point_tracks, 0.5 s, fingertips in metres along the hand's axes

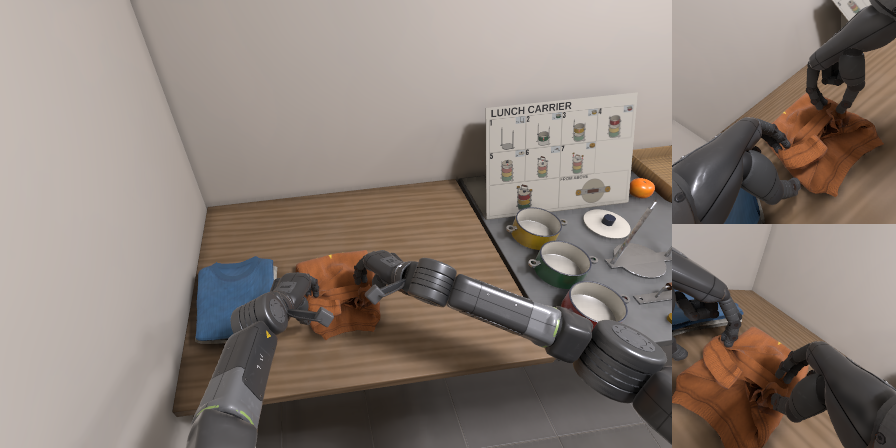R 66 140 872, -25 60 76, -39 -78 49, 22, tips 15 28 124, 24 65 125, 6 65 125, -10 40 66, -22 39 59. L -58 178 840, 20 56 80, -12 83 -55, 45, tips 15 -16 124, 24 -77 126, 6 -77 125, -10 -40 66, -21 -39 59. Base. Camera 764, -4 -72 -69
0: (382.5, 257.0, 0.780)
1: (368.5, 293.3, 0.862)
2: (360.5, 277.4, 0.882)
3 thumb: (0.015, 0.028, 0.124)
4 index: (0.024, 0.065, 0.125)
5 middle: (0.006, 0.065, 0.125)
6 ring: (-0.010, 0.040, 0.066)
7 little: (-0.022, 0.039, 0.059)
10: (292.3, 280.6, 0.743)
11: (306.0, 319.3, 0.822)
12: (310.6, 290.9, 0.858)
13 thumb: (0.015, -0.016, 0.124)
14 index: (0.024, -0.077, 0.126)
15 middle: (0.006, -0.077, 0.125)
16 ring: (-0.010, -0.040, 0.066)
17 little: (-0.021, -0.039, 0.059)
base: (0.000, 0.000, 0.000)

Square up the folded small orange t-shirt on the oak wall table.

0: (382.2, 253.2, 0.779)
1: (370.6, 294.9, 0.853)
2: (358.7, 272.2, 0.884)
3 thumb: (0.015, 0.018, 0.124)
4 index: (0.024, 0.075, 0.125)
5 middle: (0.006, 0.075, 0.125)
7 little: (-0.021, 0.039, 0.059)
10: (292.9, 277.9, 0.746)
11: (306.8, 315.5, 0.826)
12: (310.6, 292.4, 0.856)
13 thumb: (0.015, -0.023, 0.124)
14 index: (0.024, -0.071, 0.126)
15 middle: (0.006, -0.072, 0.125)
16 ring: (-0.010, -0.041, 0.065)
